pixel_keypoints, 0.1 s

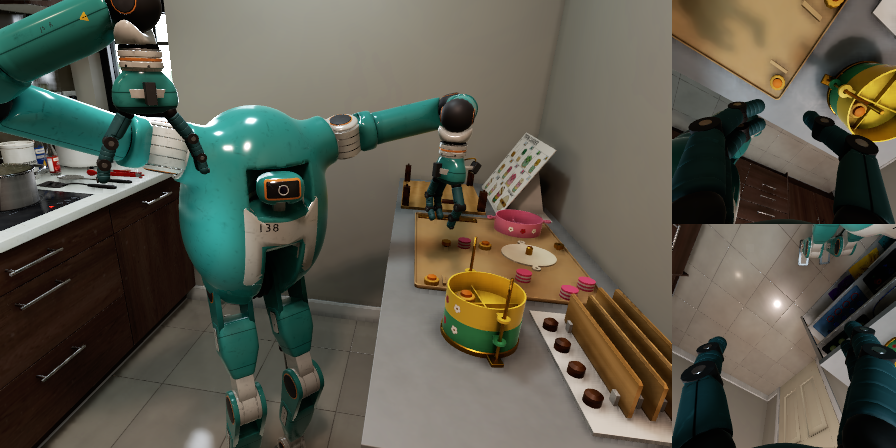R -289 -89 658, -3 93 36, 83 -18 52, 126, tips 0 -75 146, 12 74 147, -12 74 147. L 254 -15 972, -3 93 36, 35 35 -87, 42, tips 0 30 146, 12 -29 147, -12 -29 147. Base. Camera 519, 3 -93 -36

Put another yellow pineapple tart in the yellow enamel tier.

R310298500 L609428519613508517593494518t500500500i500500500m500499500 B500500500
